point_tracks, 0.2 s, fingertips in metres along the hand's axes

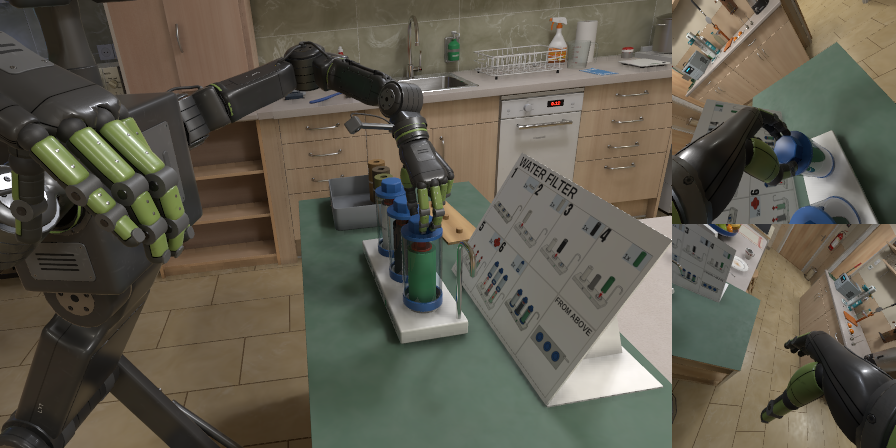R -166 4 342, 8 90 42, 98 1 -21, 96, tips 15 -12 123, 21 106 124, 4 106 125, -13 107 122, -28 104 102. L 153 -9 885, 9 90 42, -30 -38 88, 39, tips 14 -21 124, 24 -74 126, 6 -75 126, -10 -43 56, -22 -42 51. Base. Camera 595, -9 -90 -42
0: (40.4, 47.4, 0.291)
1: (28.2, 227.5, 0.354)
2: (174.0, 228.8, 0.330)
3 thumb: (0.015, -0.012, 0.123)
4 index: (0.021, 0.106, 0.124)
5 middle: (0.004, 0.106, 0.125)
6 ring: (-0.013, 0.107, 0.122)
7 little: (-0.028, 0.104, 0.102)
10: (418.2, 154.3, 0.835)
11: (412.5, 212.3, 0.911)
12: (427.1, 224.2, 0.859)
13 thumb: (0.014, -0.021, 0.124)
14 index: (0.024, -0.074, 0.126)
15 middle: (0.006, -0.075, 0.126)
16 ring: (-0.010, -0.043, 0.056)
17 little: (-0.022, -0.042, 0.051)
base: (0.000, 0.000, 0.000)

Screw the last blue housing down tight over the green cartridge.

0: (39.1, 47.3, 0.291)
1: (27.2, 227.5, 0.354)
2: (172.9, 228.6, 0.330)
10: (417.6, 153.4, 0.833)
11: (418.0, 212.4, 0.903)
12: (419.8, 222.4, 0.864)
13 thumb: (0.016, -0.041, 0.119)
14 index: (0.023, -0.061, 0.123)
15 middle: (0.006, -0.061, 0.121)
16 ring: (-0.010, -0.042, 0.056)
17 little: (-0.021, -0.041, 0.052)
base: (0.000, 0.000, 0.001)
